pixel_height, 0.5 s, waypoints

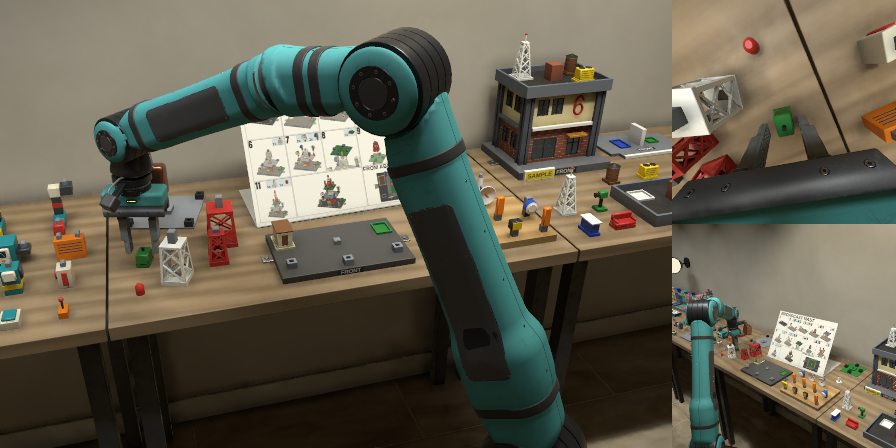R -371 668 1139, -1 100 0, -100 -1 -1, 40. Camera 707, 0 48 88, 100 0 0

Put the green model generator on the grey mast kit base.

R143251025
